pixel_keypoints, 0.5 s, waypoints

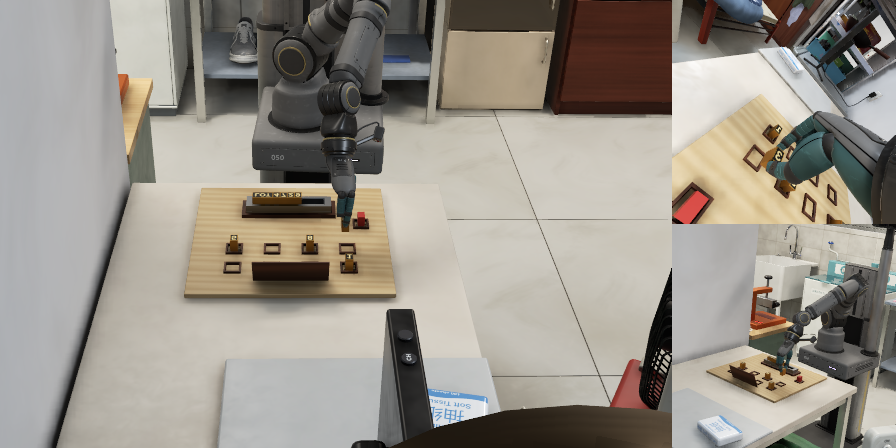R 16 -11 1711, -2 84 54, 3 54 -84, 8, tips 13 24 104, 14 51 106, 5 37 56. Camera 1000, 3 -84 -55

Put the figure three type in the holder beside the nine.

R476357545476436542475443546t501510497i501490496m500500497
